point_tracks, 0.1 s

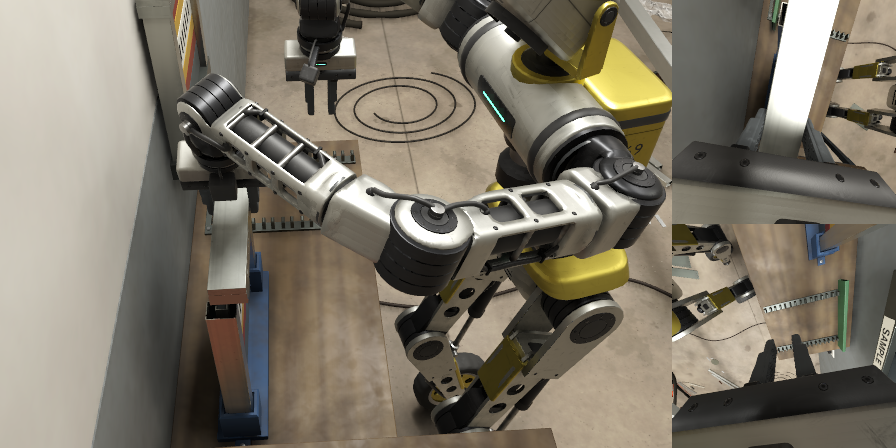R -25 -199 1204, 0 63 77, -100 4 -4, 23. L -144 -28 996, 0 50 86, 100 -5 3, 47. Base. Camera 1790, 0 -70 -72
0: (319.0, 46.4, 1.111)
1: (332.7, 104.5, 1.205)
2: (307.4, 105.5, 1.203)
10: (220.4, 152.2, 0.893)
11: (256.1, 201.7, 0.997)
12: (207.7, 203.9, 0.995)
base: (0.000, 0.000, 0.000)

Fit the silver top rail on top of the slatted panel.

0: (319.4, 46.5, 1.111)
1: (333.1, 104.7, 1.205)
2: (307.7, 105.6, 1.203)
10: (211.8, 163.8, 0.904)
11: (243.6, 212.0, 1.009)
12: (202.9, 213.8, 1.007)
